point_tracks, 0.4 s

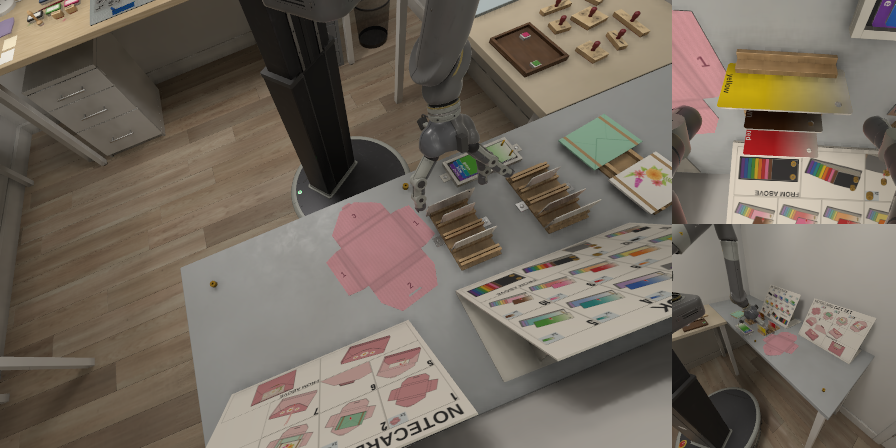R 265 -79 691, 31 75 58, 92 -39 2, 133, tips 0 -79 176, 30 125 157, 0 77 178, -30 118 163. Base. Camera 1516, -16 -41 -90
0: (446.0, 140.6, 0.621)
1: (420.2, 201.3, 0.689)
2: (481.2, 175.4, 0.692)
3: (0.000, -0.079, 0.176)
4: (0.030, 0.125, 0.157)
5: (0.000, 0.077, 0.178)
6: (-0.030, 0.118, 0.163)
base: (0.000, 0.000, 0.000)

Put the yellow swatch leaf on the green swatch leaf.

0: (436.4, 148.0, 0.678)
1: (419.2, 208.3, 0.719)
2: (477.5, 183.2, 0.723)
5: (0.000, 0.076, 0.178)
6: (-0.030, 0.124, 0.156)
